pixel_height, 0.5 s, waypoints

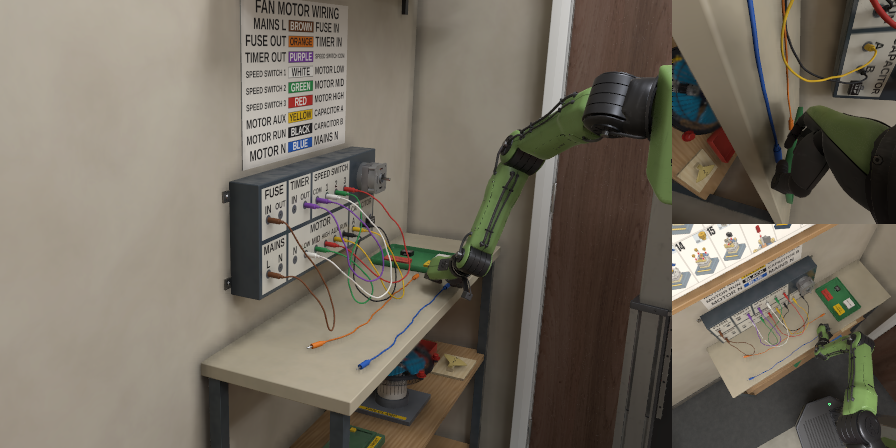R 318 634 1795, 35 59 73, -89 -4 46, 11, tips 18 29 106, 18 65 108, 6 44 74, -10 40 66. Base. Camera 647, 1 25 97, 100 -2 0

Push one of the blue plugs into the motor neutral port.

R446287000498501499493t500504500i500496500m499499500r500500500 B500500500
